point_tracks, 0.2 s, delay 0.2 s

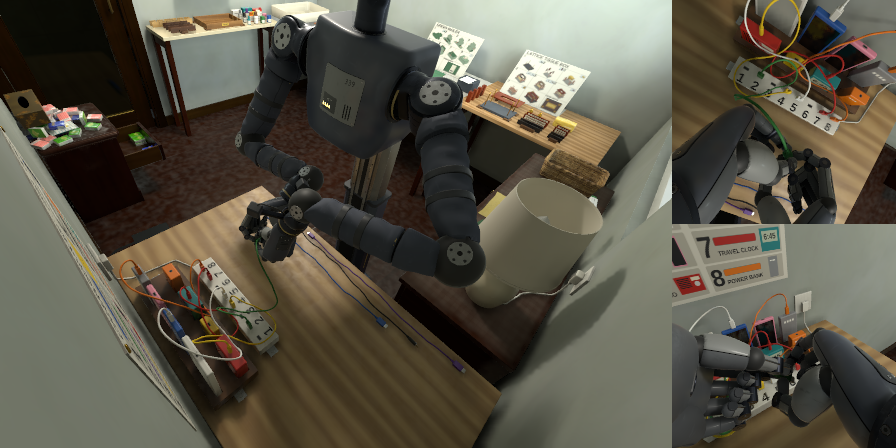R -207 52 833, -20 98 4, -97 -19 -15, 2, tips 17 34 106, 18 57 107, 7 45 62, -10 42 56, -22 42 51. L -200 45 818, -58 -10 81, 11 -99 -5, 1, tips 15 -34 125, 16 -55 126, 6 -43 74, -10 -40 66, -22 -39 60. Base. Camera 856, 12 -68 -72
0: (264.5, 197.7, 0.828)
1: (260.1, 243.5, 0.834)
2: (251.6, 242.0, 0.831)
3: (0.017, 0.034, 0.106)
4: (0.018, 0.057, 0.107)
5: (0.007, 0.045, 0.062)
6: (-0.010, 0.042, 0.056)
7: (-0.022, 0.042, 0.051)
10: (277.8, 248.2, 0.721)
11: (257.6, 236.4, 0.818)
12: (256.9, 244.4, 0.819)
13: (0.015, -0.034, 0.125)
14: (0.016, -0.055, 0.126)
15: (0.006, -0.043, 0.074)
16: (-0.010, -0.040, 0.066)
17: (-0.022, -0.039, 0.060)
base: (0.000, 0.000, 0.000)

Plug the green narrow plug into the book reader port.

0: (264.5, 197.7, 0.828)
1: (259.7, 243.5, 0.834)
2: (252.0, 242.1, 0.831)
3: (0.018, 0.040, 0.103)
4: (0.019, 0.052, 0.104)
6: (-0.011, 0.042, 0.057)
7: (-0.021, 0.042, 0.050)
10: (277.7, 248.1, 0.722)
11: (257.6, 236.3, 0.818)
12: (256.9, 244.2, 0.819)
13: (0.016, -0.045, 0.120)
14: (0.018, -0.043, 0.121)
15: (0.006, -0.043, 0.071)
16: (-0.010, -0.040, 0.063)
17: (-0.021, -0.039, 0.057)
